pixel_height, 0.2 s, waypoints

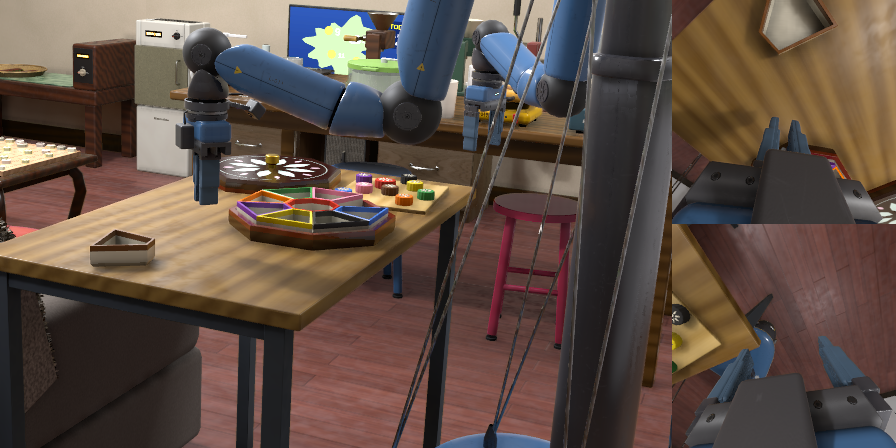R 337 393 2190, 0 100 0, 61 0 79, 94. L -186 389 1573, 1 100 0, -43 0 90, 16. Base. Camera 480, 1 26 97, 100 -5 0

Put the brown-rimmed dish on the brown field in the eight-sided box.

R481141087 L171196091500461501500 B500500500
